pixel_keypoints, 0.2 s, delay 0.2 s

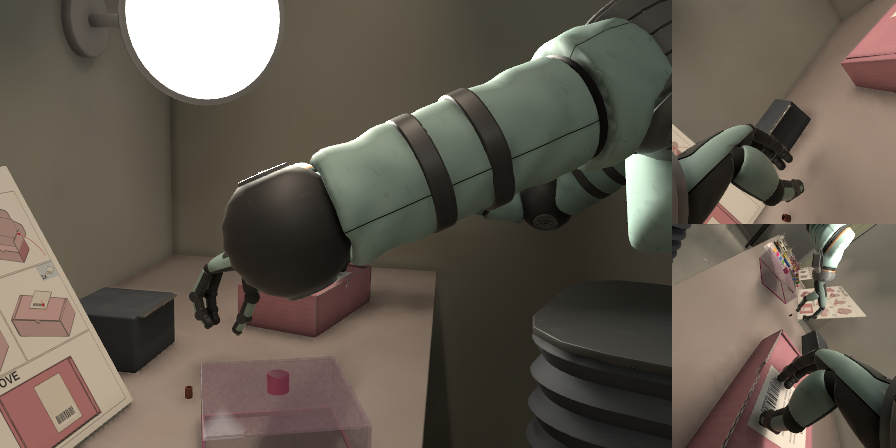R -3 73 1102, -22 94 25, -56 9 -82, 40, tips 13 13 105, 18 65 105, 4 66 105. L -138 122 831, -16 97 20, 91 22 -36, 23, tips 12 -21 104, 18 -57 105, 3 -57 105. Base. Camera 1120, 3 -98 -17

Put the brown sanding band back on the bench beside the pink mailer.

R513462500506562498488569502t500500499i500500500m500500500 L382514482392663480360649483t500500500i500500500m500500500 B500500500
